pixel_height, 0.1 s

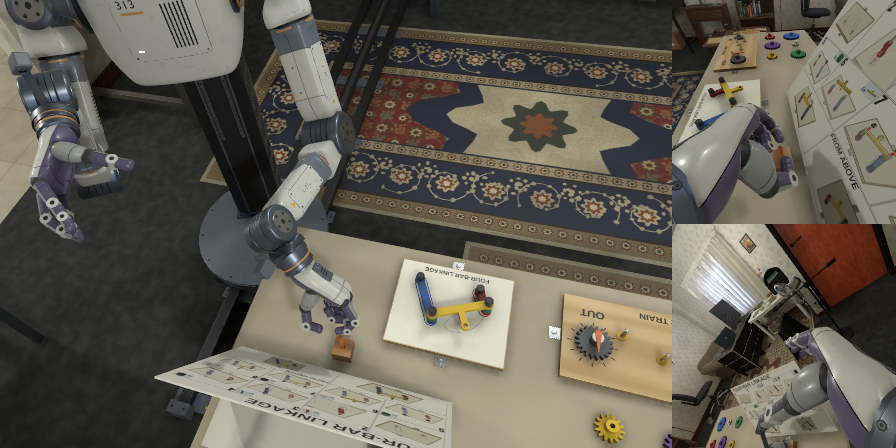R -390 518 437, 86 21 -47, -50 7 -87, 96, tips 15 -12 123, 21 106 124, 4 106 125, -13 107 122, -28 104 102. L -100 857 356, -7 83 -56, -99 0 13, 11, tips 17 -28 106, 18 -64 107, 6 -43 74, -10 -40 66, -22 -39 59. Base. Camera 949, -8 82 57, 99 10 0

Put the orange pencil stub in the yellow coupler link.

R097194431 L329334092500500500498t501497500i500500500m500500500r501500500l500500500
